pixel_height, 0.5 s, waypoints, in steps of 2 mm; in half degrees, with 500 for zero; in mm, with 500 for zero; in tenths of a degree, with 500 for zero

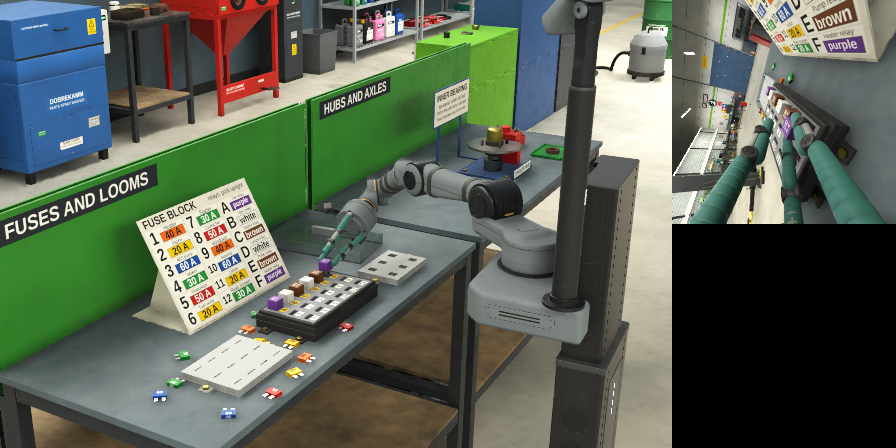R -23 962 2350, -48 34 -81, -67 45 58, 32. Base. Camera 1875, 0 35 94, 100 0 0

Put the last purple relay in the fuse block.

R328260450500499502468 B500500500
